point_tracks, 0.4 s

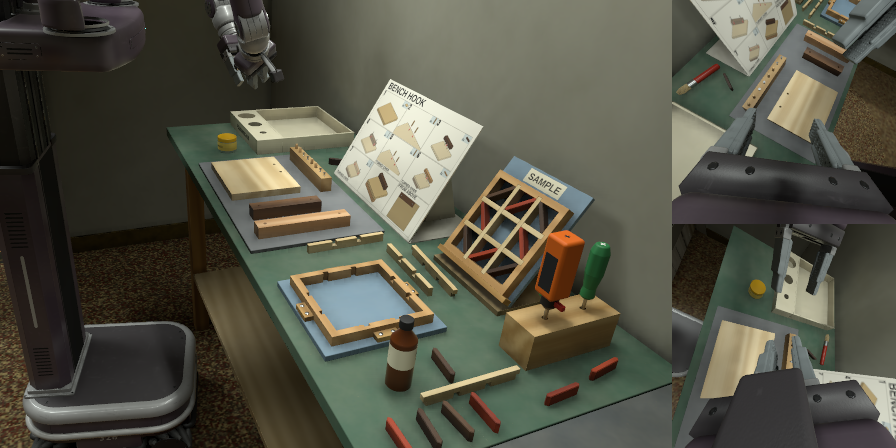R -196 -363 1475, -8 28 96, 66 -70 26, 23. L -229 -397 1611, 41 91 -9, -72 27 -64, 75. Base. Camera 637, 6 -89 -45
0: (253.6, 50.2, 1.361)
1: (250.1, 82.9, 1.470)
2: (262.2, 71.8, 1.481)
10: (233.2, 38.3, 1.621)
11: (236.3, 79.1, 1.581)
12: (264.7, 75.2, 1.641)
base: (0.000, 0.000, 0.000)

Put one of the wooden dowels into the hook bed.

0: (262.6, 55.6, 1.396)
1: (259.2, 91.5, 1.499)
2: (267.0, 78.9, 1.515)
10: (233.3, 38.3, 1.621)
11: (236.4, 79.1, 1.581)
12: (264.8, 75.2, 1.641)
